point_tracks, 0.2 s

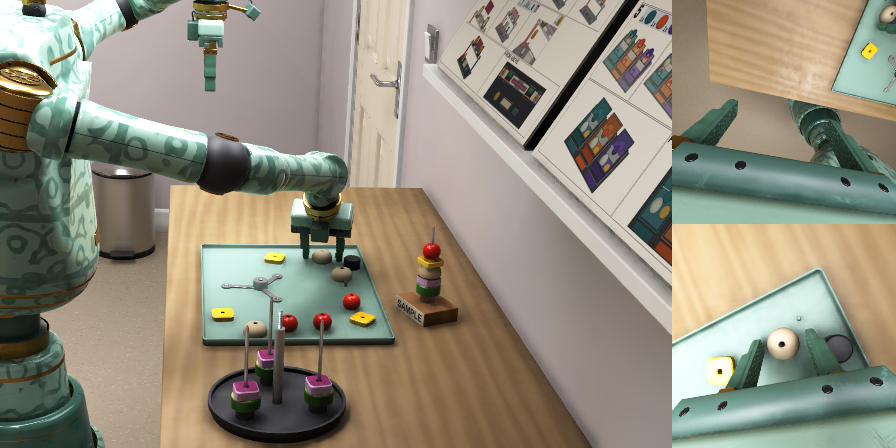R -25 55 2057, 0 68 73, 99 9 -8, 53. L -252 -290 2154, -5 94 34, 12 34 -93, 110. Base. Camera 771, 5 -94 -34
0: (321.2, 208.1, 1.970)
1: (302.9, 250.1, 2.060)
2: (340.8, 253.6, 2.054)
10: (209.7, 17.1, 2.114)
11: (209.3, 84.7, 2.094)
12: (208.3, 70.6, 2.215)
base: (0.000, 0.000, 0.000)

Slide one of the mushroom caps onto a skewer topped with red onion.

0: (321.0, 207.9, 1.970)
1: (308.2, 250.4, 2.059)
2: (335.1, 252.9, 2.055)
10: (209.7, 17.1, 2.114)
11: (209.3, 84.8, 2.093)
12: (208.3, 70.6, 2.215)
